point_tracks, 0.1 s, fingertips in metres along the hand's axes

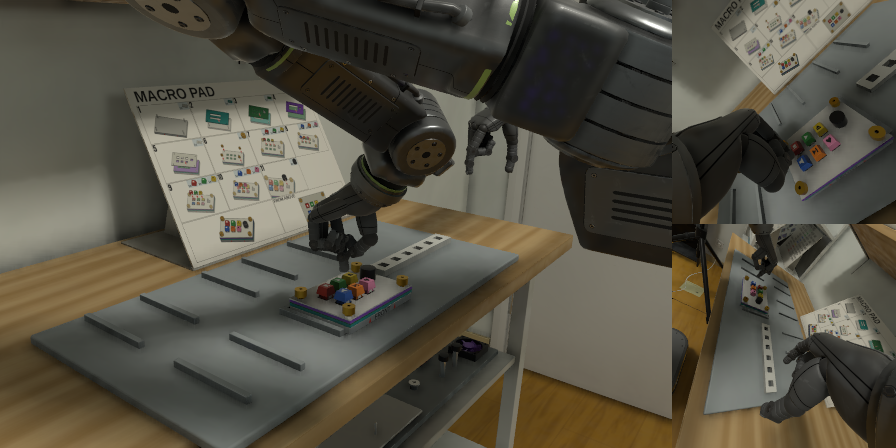R 250 -93 1013, -3 95 30, -95 6 -29, 40, tips 12 3 104, 12 75 105, 5 37 62, -8 34 55, -18 32 50. L 9 50 763, -3 95 30, 79 20 -58, 0, tips 18 -37 68, 15 -39 104, 5 -36 62, -8 -34 56, -19 -32 51. Base. Camera 361, 3 -95 -30
0: (496.1, 91.0, 0.977)
1: (504.7, 165.4, 1.022)
2: (472.1, 166.8, 1.004)
3 thumb: (0.012, 0.003, 0.104)
4 index: (0.012, 0.075, 0.105)
5 middle: (0.005, 0.037, 0.062)
6 ring: (-0.008, 0.034, 0.055)
7 little: (-0.018, 0.032, 0.050)
10: (345.7, 167.9, 0.727)
11: (348.9, 265.9, 0.757)
12: (335.9, 261.9, 0.769)
13 thumb: (0.018, -0.037, 0.068)
14 index: (0.015, -0.039, 0.104)
15 middle: (0.005, -0.036, 0.062)
16 ring: (-0.008, -0.034, 0.056)
17 little: (-0.019, -0.032, 0.051)
base: (0.000, 0.000, 0.000)

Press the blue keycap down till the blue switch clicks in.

0: (496.0, 91.1, 0.977)
1: (504.6, 165.4, 1.022)
2: (471.9, 166.8, 1.004)
7 little: (-0.017, 0.032, 0.049)
10: (345.3, 179.6, 0.731)
11: (348.4, 276.7, 0.761)
12: (335.5, 272.6, 0.772)
13 thumb: (0.018, -0.038, 0.067)
14 index: (0.014, -0.041, 0.105)
15 middle: (0.005, -0.037, 0.063)
17 little: (-0.019, -0.032, 0.050)
